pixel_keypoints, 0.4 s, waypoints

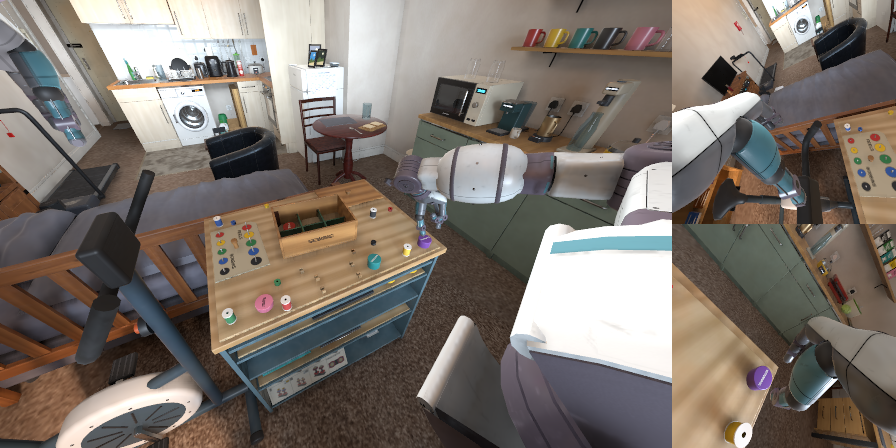R 338 12 799, 16 90 41, 87 -32 38, 35, tips 21 20 153, 21 96 155, 9 54 93. L -491 -178 412, 0 76 65, 73 44 -52, 119, tips 22 14 152, 30 -130 154, 6 -130 154. Camera 620, 0 -77 -64

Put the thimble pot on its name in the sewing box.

R591472536586520537594514531t500504500i501496500m500500500 L174230500
